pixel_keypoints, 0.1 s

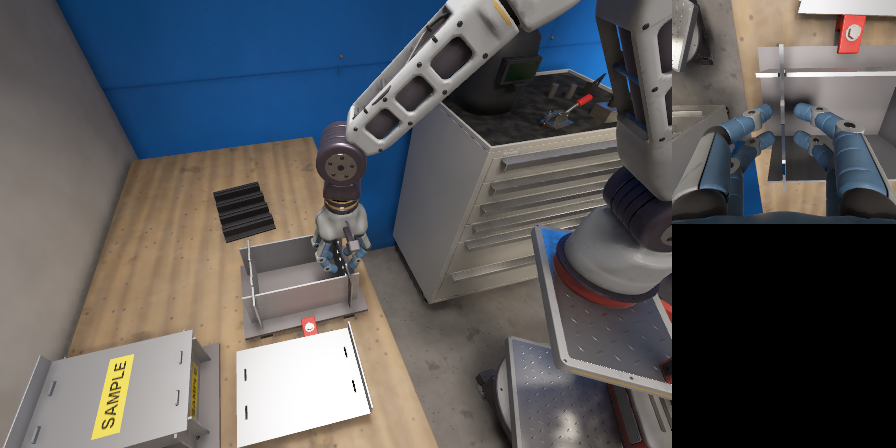R 9 72 660, 0 71 70, -96 19 -19, 22, tips 18 -20 147, 18 19 146, -18 19 146, -18 -19 147. Base. Camera 606, 0 -70 -71

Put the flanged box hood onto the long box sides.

R504464452515528462493537455t500498500i500502501m500502500r500498500 B500500500
